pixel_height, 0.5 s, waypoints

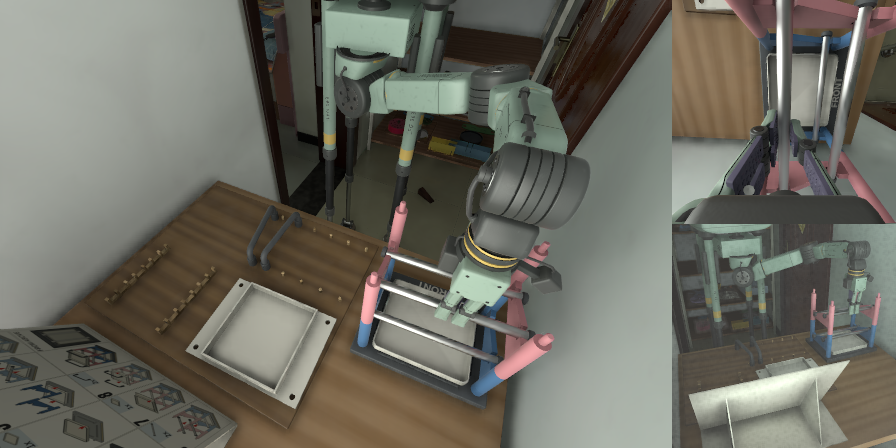R 180 436 215, 0 100 0, 40 0 92, 14. Base. Camera 643, 0 75 66, 100 0 0

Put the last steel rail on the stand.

R452306206500500500513 B500500500
